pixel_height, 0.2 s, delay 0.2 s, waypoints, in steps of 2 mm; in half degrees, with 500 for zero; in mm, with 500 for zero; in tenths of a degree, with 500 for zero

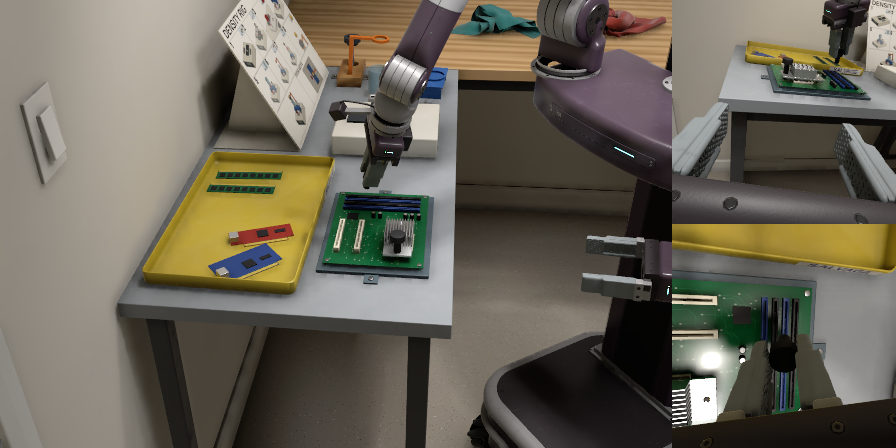R 40 717 1238, -23 93 29, -8 -32 94, 24. L 369 735 976, -95 7 31, 32 2 95, 94. Base. Camera 1609, -2 55 83, 100 3 0

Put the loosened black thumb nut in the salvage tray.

R336157441501523557476 L591262437500500500500 B500500500
